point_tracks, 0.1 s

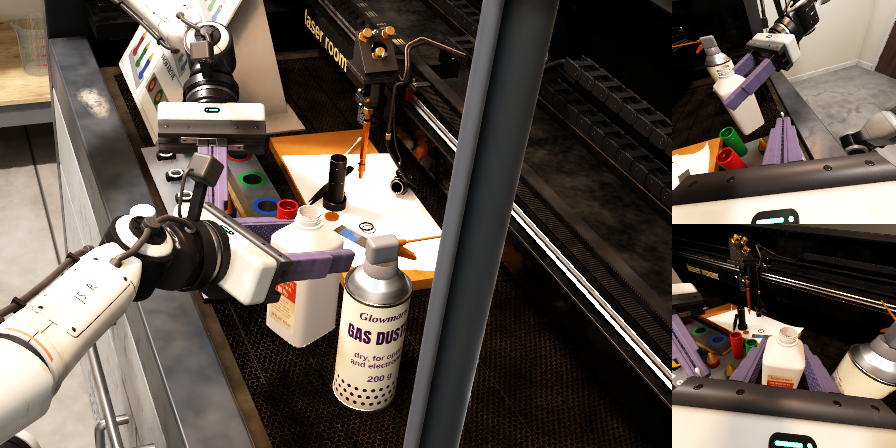R -18 23 1056, 63 -3 78, 70 46 -55, 60. L -142 7 1118, 8 88 -47, -99 0 -15, 1. Base. Camera 726, 8 -82 -57
0: (241.0, 249.6, 0.963)
1: (293.5, 227.7, 1.078)
2: (344.0, 261.9, 1.034)
10: (211.1, 142.0, 1.174)
11: (203.6, 229.2, 1.117)
12: (222.0, 229.1, 1.120)
base: (0.000, 0.000, 0.000)

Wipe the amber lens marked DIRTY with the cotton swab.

0: (241.2, 249.7, 0.963)
1: (297.4, 230.2, 1.075)
2: (340.3, 259.3, 1.038)
10: (221.1, 142.6, 1.177)
11: (214.7, 229.7, 1.119)
12: (232.0, 229.6, 1.122)
